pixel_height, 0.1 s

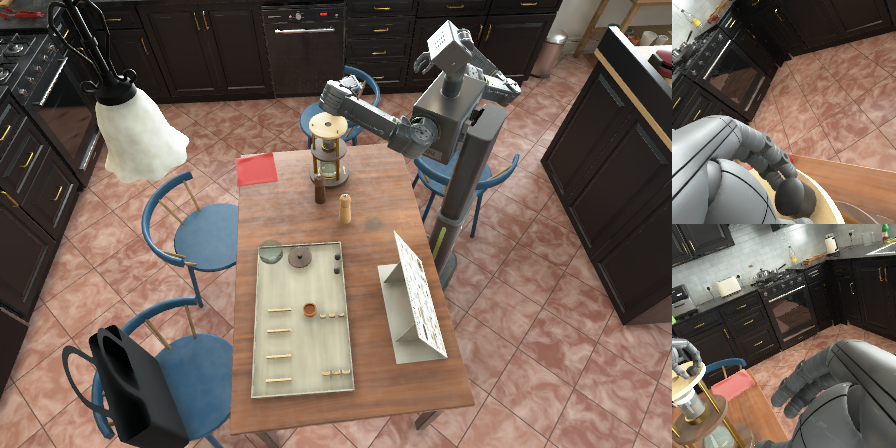R 377 1068 1619, -53 50 -68, -79 0 62, 27, tips 13 20 105, 18 59 106, 3 59 106, -11 60 102, -23 61 92. L -13 1166 1451, 1 100 0, 84 -1 -54, 29, tips 12 -19 104, 19 -60 105, 5 -60 105, -9 -35 52, -19 -34 46. Base. Camera 1516, 0 81 58, 100 0 0

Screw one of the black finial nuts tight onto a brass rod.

R419069448t500500500r500499500l500500500 L333111349499433501501t500500500i500501500m500501500r500500502l500500501 B500500500
